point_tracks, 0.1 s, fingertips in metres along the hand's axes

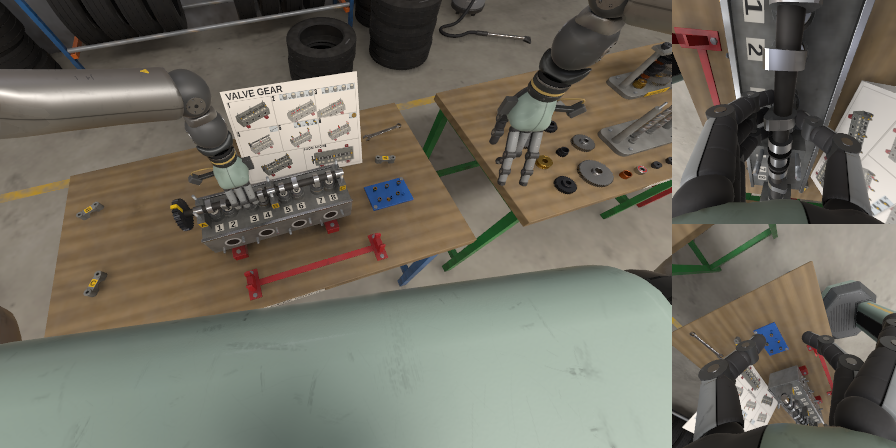R 381 -178 607, 0 45 90, -4 89 -45, 42, tips 0 -31 145, 23 102 129, 0 29 147, -23 102 129. L -248 -77 719, 4 49 87, -30 -82 48, 24, tips 0 20 144, 23 -17 146, 0 -22 148, -23 -17 147. Base. Camera 781, 0 -44 -90
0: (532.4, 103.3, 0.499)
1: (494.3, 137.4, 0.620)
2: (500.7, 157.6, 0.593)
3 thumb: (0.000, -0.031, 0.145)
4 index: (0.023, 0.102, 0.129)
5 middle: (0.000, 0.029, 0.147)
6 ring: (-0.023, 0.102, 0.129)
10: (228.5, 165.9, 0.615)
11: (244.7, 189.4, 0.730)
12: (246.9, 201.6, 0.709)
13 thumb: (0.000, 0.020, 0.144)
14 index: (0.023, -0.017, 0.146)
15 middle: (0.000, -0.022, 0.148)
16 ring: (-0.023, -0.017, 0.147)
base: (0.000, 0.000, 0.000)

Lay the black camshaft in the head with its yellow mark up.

0: (532.7, 103.5, 0.499)
1: (494.6, 137.5, 0.620)
2: (501.0, 157.8, 0.592)
10: (228.4, 165.8, 0.614)
11: (245.1, 191.4, 0.725)
12: (246.5, 199.4, 0.711)
13 thumb: (0.000, -0.019, 0.119)
14 index: (0.023, 0.005, 0.137)
15 middle: (0.000, 0.006, 0.136)
16 ring: (-0.023, 0.006, 0.137)
